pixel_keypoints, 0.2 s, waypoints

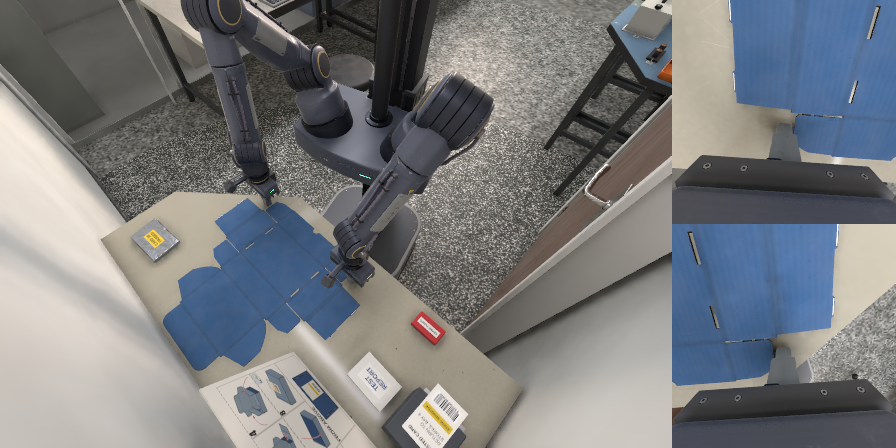R -217 -71 1028, 2 53 85, -70 -60 39, 0. L 42 148 882, 3 53 85, -70 -59 40, 0. Base. Camera 839, -3 -53 -85

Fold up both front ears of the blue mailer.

R423430499434470499430465499 L513549504509573505516583502 B500500500
